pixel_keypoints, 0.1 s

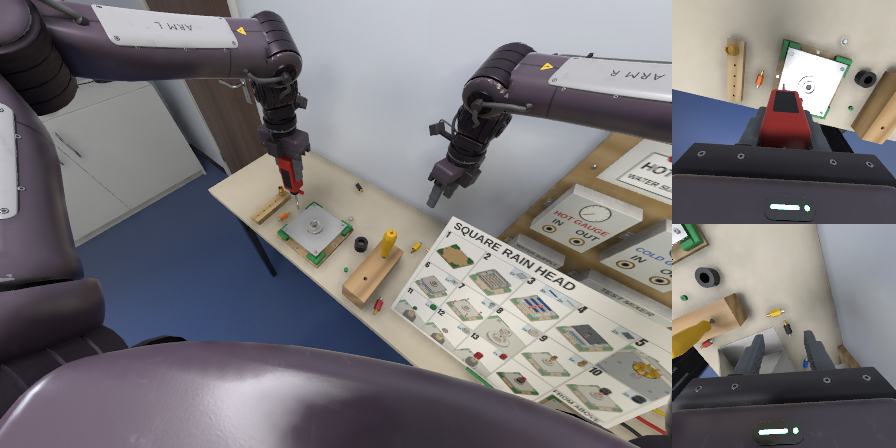R 265 -67 570, 1 58 81, 84 -45 31, 50. L -119 -137 591, -1 59 81, 86 41 -29, 42. Base. Camera 634, 0 -58 -81

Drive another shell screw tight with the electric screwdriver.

R623402500593468500612451500 L458346523472414523456405517 B500500500
